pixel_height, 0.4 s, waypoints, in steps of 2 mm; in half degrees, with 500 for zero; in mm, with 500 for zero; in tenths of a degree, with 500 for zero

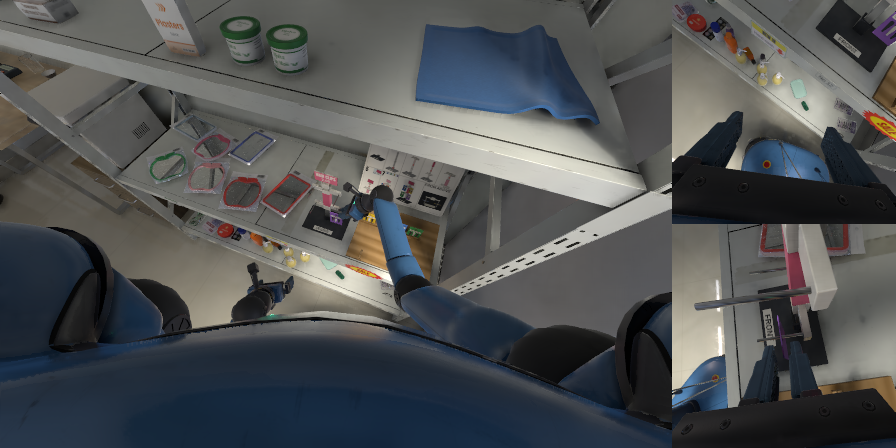R 30 779 476, -53 82 21, 37 0 93, 18. L -202 761 190, 2 85 53, 99 -8 9, 94. Base. Camera 1709, 0 88 48, 100 0 0

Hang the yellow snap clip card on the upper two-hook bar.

R378209460499499500504 L275282474 B500500500
